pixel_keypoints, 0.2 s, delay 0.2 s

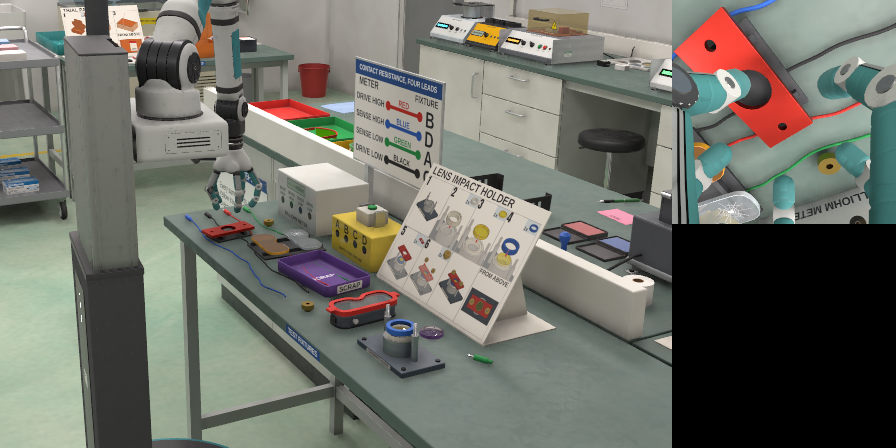R -273 -59 2576, -2 95 32, 80 -18 57, 81, tips 0 -49 147, 46 -15 147, 29 39 147, -29 39 147, -46 -15 147. Base. Camera 861, 2 -95 -32

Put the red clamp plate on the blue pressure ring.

R406418504391487505421479503t500501500i496501500m497497500r503497500l503501500 B500500500
